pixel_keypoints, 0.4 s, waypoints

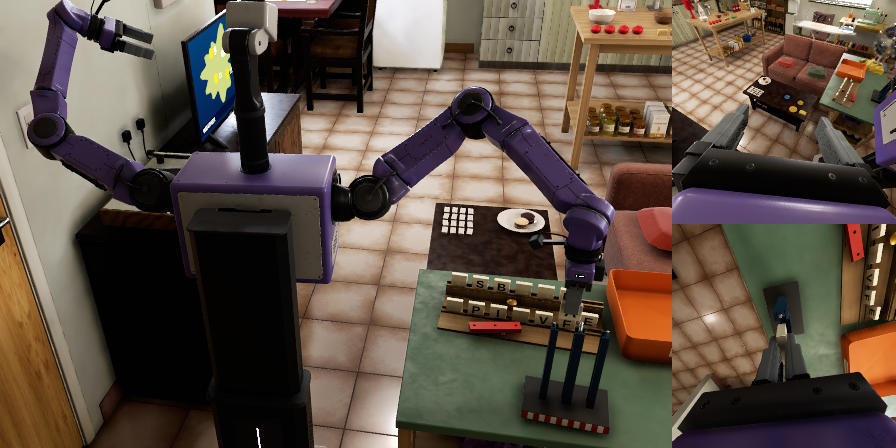R 483 167 1359, 3 86 52, 30 -50 81, 10. L -502 -477 1778, 87 21 44, 23 60 -76, 94. Base. Camera 1148, -3 -86 -52

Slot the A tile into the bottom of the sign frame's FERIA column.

R738574515730650517730638513 L267211500 B500500500
